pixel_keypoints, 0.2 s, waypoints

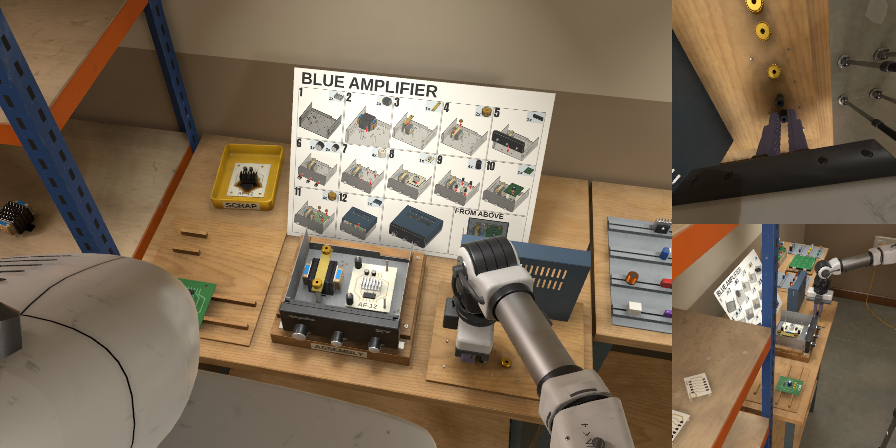R 203 192 1031, 4 63 78, -21 76 -61, 11. Base. Camera 961, -4 -63 -77

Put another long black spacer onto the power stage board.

R640624501631674499630697502
